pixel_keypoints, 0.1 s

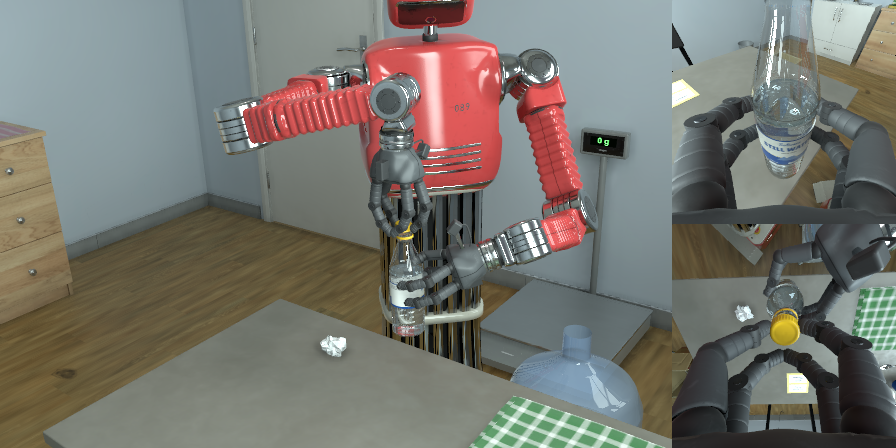R 112 5 1315, 5 93 37, 76 21 -61, 23, tips 18 -19 146, 18 21 146, -18 3 145, -18 -6 145. L 133 115 1373, -92 35 16, 1 -38 93, 47, tips 18 32 145, 18 -31 146, -18 -32 146, -18 34 146. Camera 1521, -6 -93 -37

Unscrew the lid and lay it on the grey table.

R559405499555498496568503503t500530485i500457474m500461469r500538470 L629557500568580495570599505t500471490i500544480m500543481r500456482
